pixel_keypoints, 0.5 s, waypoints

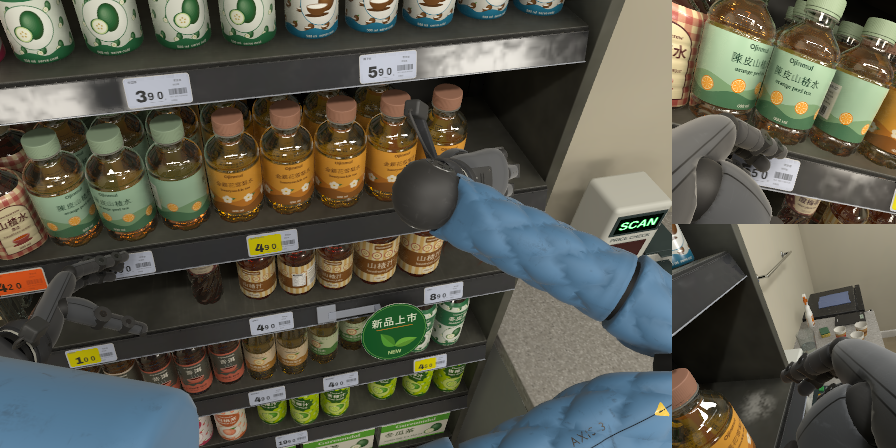R 166 -82 791, -15 -14 98, 99 -8 14, 96, tips 17 -13 122, 29 106 124, 6 107 125, -18 107 121. L -292 98 803, 72 6 69, 44 72 -53, 96, tips 17 13 122, 29 -106 124, 6 -107 125, -18 -107 121. Camera 858, 2 -70 -71

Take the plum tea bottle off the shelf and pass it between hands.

R655416500578414500659406500 L201631505304662509283577498t500489501i499511501m500512500r501513500
